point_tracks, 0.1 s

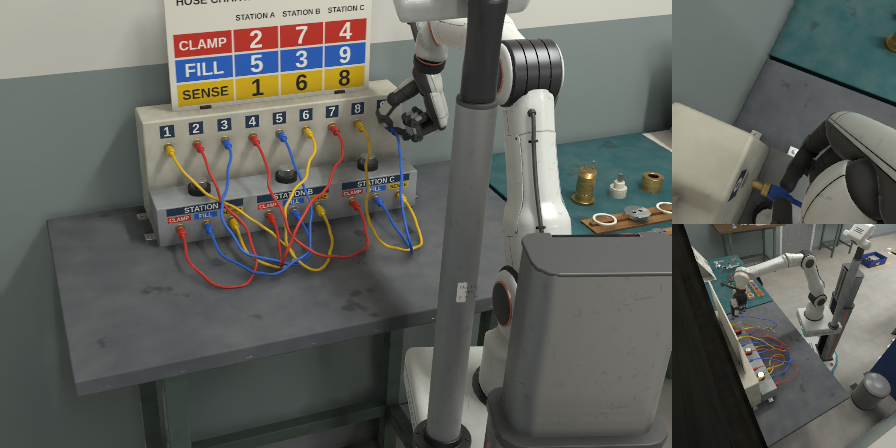R 115 -201 1913, -69 58 43, 71 43 56, 1, tips 25 52 154, 26 82 157, 9 65 88, -14 62 79, -31 60 72. Base. Camera 926, 2 -87 -49
0: (427.6, 96.2, 1.862)
1: (384.3, 129.3, 1.908)
2: (390.6, 133.8, 1.919)
3: (0.025, 0.052, 0.154)
4: (0.026, 0.082, 0.157)
5: (0.009, 0.065, 0.088)
6: (-0.014, 0.062, 0.079)
7: (-0.031, 0.060, 0.072)
base: (0.000, 0.000, 0.000)

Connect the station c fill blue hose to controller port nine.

0: (426.7, 95.1, 1.867)
1: (383.4, 127.8, 1.913)
2: (389.5, 132.2, 1.924)
3: (0.026, 0.059, 0.151)
4: (0.027, 0.074, 0.153)
5: (0.009, 0.064, 0.088)
6: (-0.015, 0.062, 0.078)
